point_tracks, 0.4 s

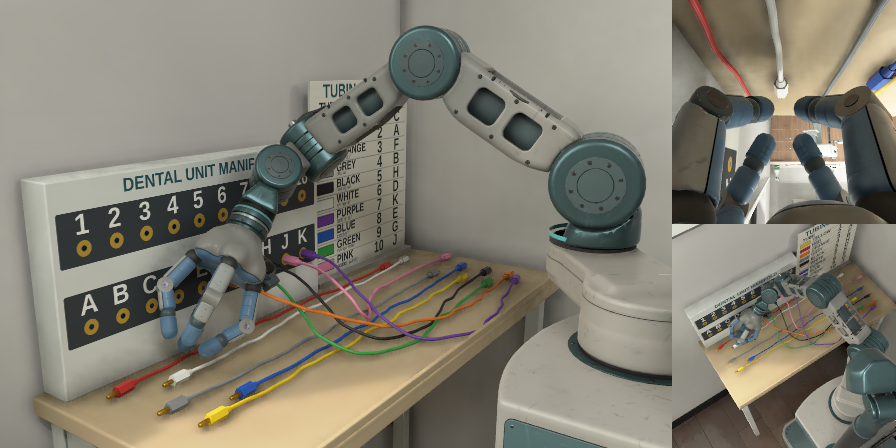R -188 144 864, -39 83 -41, 30 -30 -90, 32, tips 0 -26 157, 26 0 157, 0 26 157, -25 0 157. Camera 1212, -1 -97 -23
0: (231.0, 256.1, 0.913)
1: (187.1, 337.9, 0.887)
2: (191.4, 331.7, 0.840)
3: (0.000, -0.026, 0.157)
4: (0.026, 0.000, 0.157)
5: (0.000, 0.026, 0.157)
6: (-0.025, 0.000, 0.157)

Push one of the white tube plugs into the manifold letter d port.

0: (222.7, 278.8, 0.909)
1: (178.7, 361.1, 0.879)
2: (181.9, 356.8, 0.840)
3: (0.000, -0.021, 0.157)
4: (0.021, 0.000, 0.157)
5: (0.000, 0.021, 0.157)
6: (-0.021, 0.000, 0.157)
